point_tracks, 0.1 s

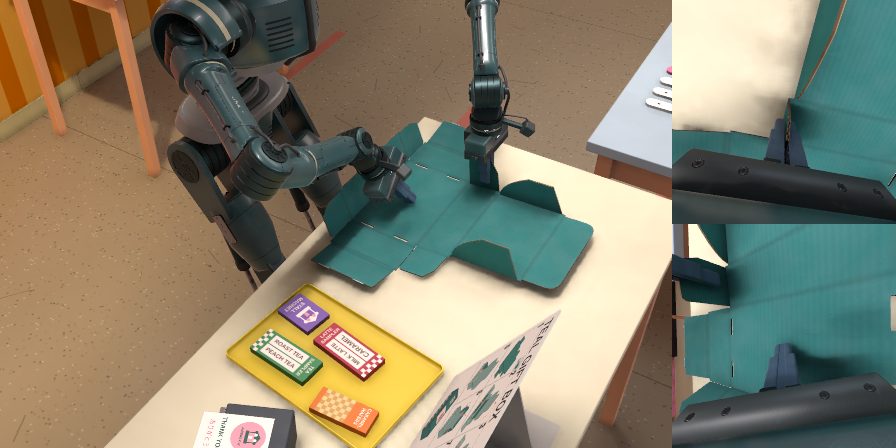R 156 -57 1774, 58 47 66, -32 88 -34, 0. L 322 -104 1784, 11 76 64, -56 58 -60, 3. Base. Camera 1179, -3 -74 -68
0: (377.1, 167.3, 1.695)
1: (409.5, 192.1, 1.777)
2: (406.8, 200.3, 1.771)
10: (485.6, 127.9, 1.708)
11: (482.9, 177.5, 1.777)
12: (487.7, 171.8, 1.791)
base: (0.000, 0.000, 0.000)

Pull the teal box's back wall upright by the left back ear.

0: (377.4, 170.6, 1.701)
1: (409.1, 195.6, 1.784)
2: (406.3, 203.8, 1.777)
10: (483.4, 126.7, 1.710)
11: (482.5, 176.6, 1.778)
12: (486.7, 171.5, 1.790)
